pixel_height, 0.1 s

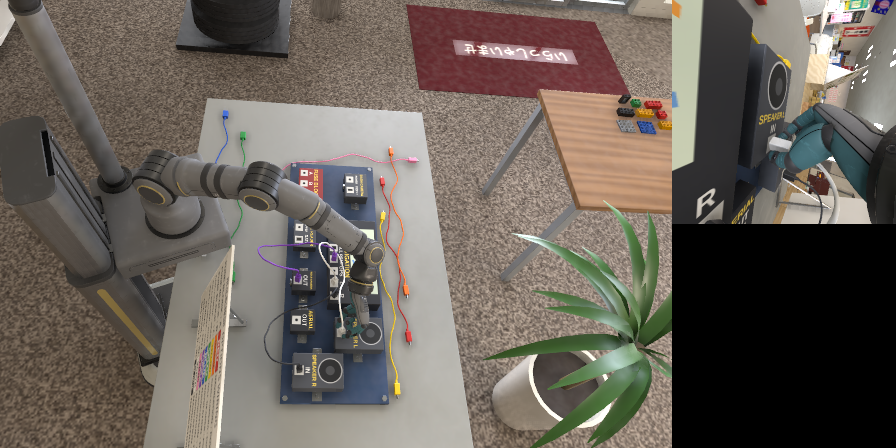R 137 1119 364, -59 73 -34, 52 2 -86, 8, tips 12 25 103, 13 55 105, 6 38 53. Base. Camera 1184, 9 85 52, 99 -11 0

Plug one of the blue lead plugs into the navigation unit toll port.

R348323085500500500501t501499501i500501500m500500502 B500500500
